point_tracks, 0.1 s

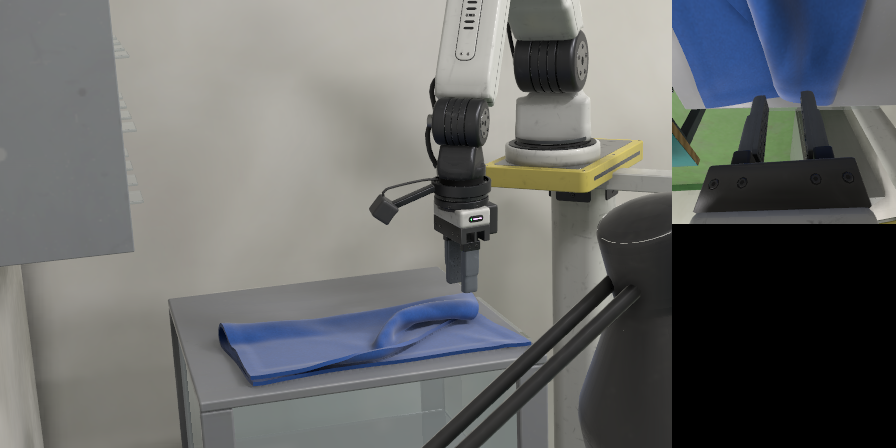R 150 64 1341, 4 96 29, -38 -25 89, 28. Camera 1327, -6 -97 -23
0: (460.2, 179.4, 1.306)
1: (470.3, 282.4, 1.320)
2: (451.2, 270.6, 1.362)

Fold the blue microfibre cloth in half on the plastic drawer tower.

0: (462.1, 183.9, 1.319)
1: (474.4, 286.5, 1.326)
2: (455.1, 276.6, 1.369)
